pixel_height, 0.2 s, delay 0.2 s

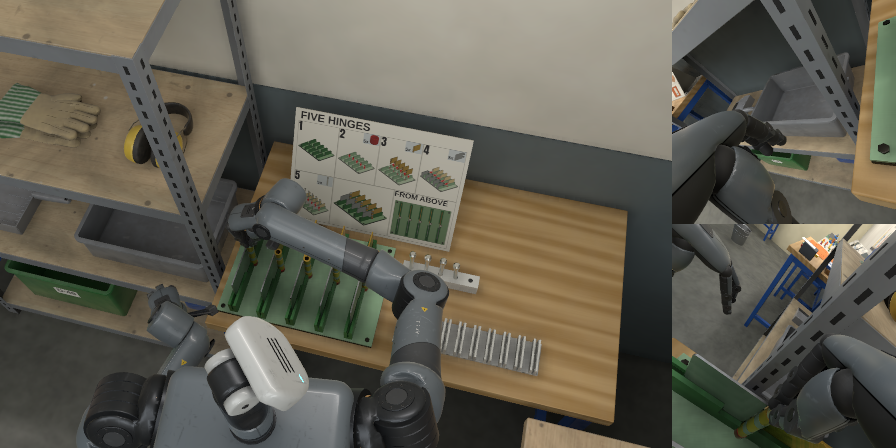R -247 1409 779, 0 100 0, -96 0 26, 0, tips 17 39 124, 24 50 125, 6 47 123, -13 41 61. L -409 1481 626, 0 100 0, 48 0 -88, 96, tips 17 13 122, 29 -106 123, 6 -107 125, -18 -107 121. Base. Camera 1537, -3 86 50, 100 3 0

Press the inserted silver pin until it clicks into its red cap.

R247240130500500500517t500487500i501514500m500517502r500499504 L178314056 B500500500
